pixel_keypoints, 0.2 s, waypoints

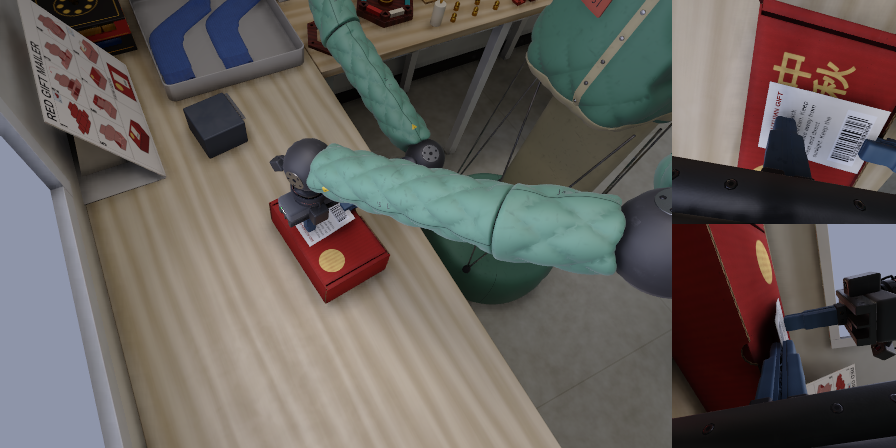R 23 -39 962, -84 51 -18, -7 -42 -90, 0. L -54 2 934, -5 49 87, 84 -45 30, 0. Base. Camera 1694, 5 -49 -87

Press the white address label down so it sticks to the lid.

R555429499510476504510465493 L473457511477500510469506510 B500500500
